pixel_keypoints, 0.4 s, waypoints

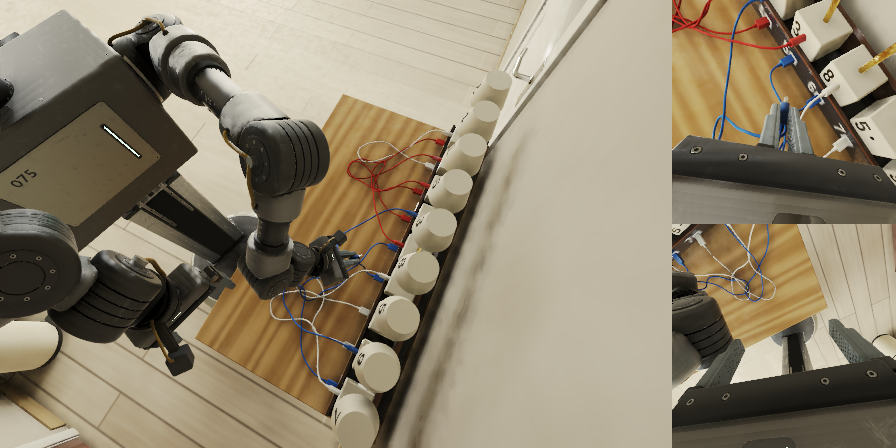R -229 146 510, 4 34 94, -67 71 -23, 110. L 43 90 784, 63 3 77, 36 87 -33, 11. Camera 1728, -4 -34 -94

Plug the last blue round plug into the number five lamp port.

R324616498394583499336671499 L479577482513597469513586465
